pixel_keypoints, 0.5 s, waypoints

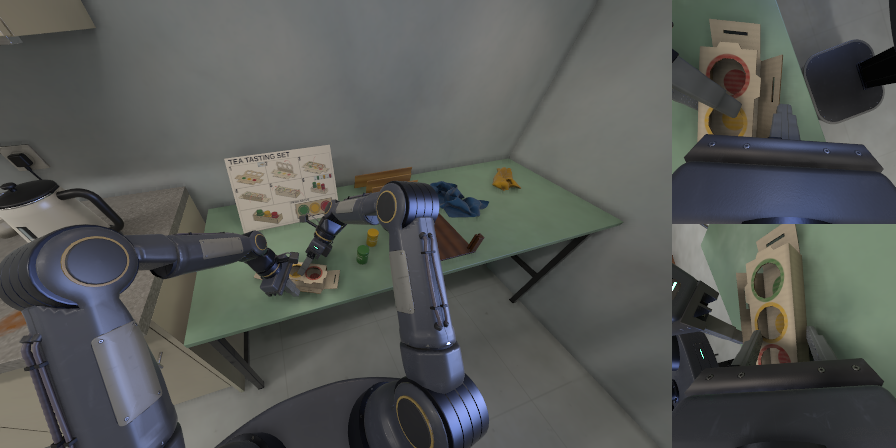R -107 147 769, -51 82 26, 13 -23 96, 64. L -128 212 698, 42 70 58, -15 68 -72, 0. Camera 671, 0 -73 -69

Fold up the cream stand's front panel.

R484522499465570504470557491 L438555521459593518461585518
